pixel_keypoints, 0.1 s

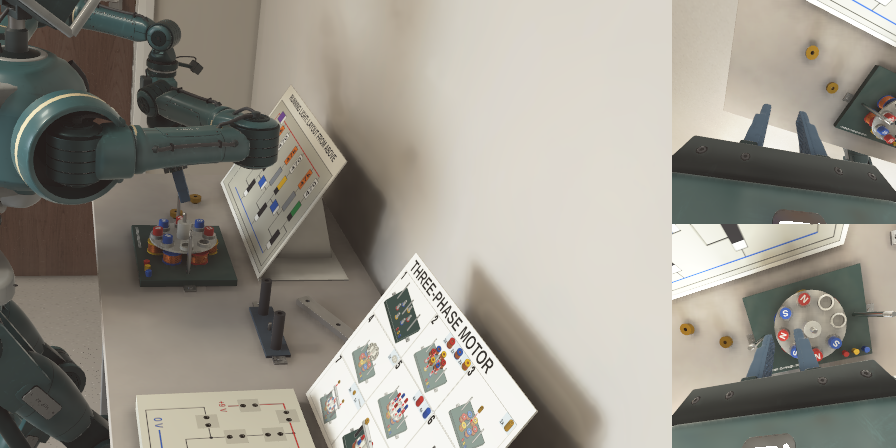R -314 -65 1939, 18 87 47, 22 43 -88, 28. L -404 -225 2147, -13 90 41, 38 43 -82, 37. Base. Camera 896, 13 -90 -41

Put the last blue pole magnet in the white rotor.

R344371487359445486358459485 L326276500 B500500500
